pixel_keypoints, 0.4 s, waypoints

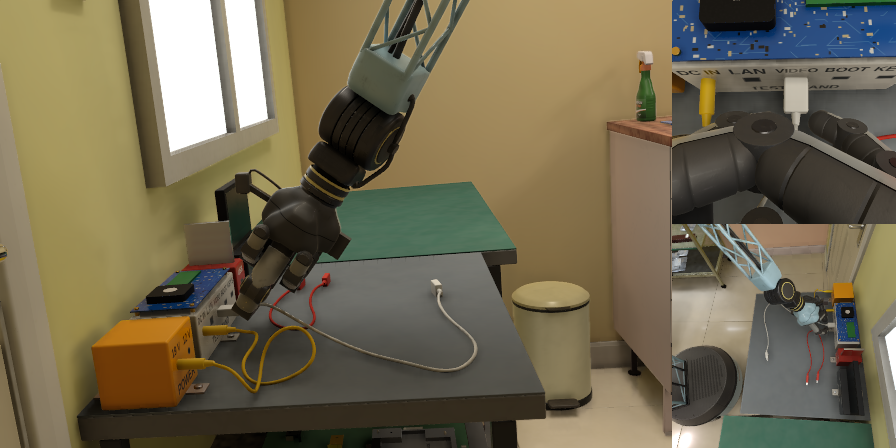R -115 108 939, -53 82 21, 14 -16 98, 20, tips 0 -13 166, 30 -52 58, 0 31 178, -30 -53 56. Camera 1126, -10 -98 -20

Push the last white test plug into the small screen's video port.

R482469495436586512447577505t500500500i500503496m500500499r500503496
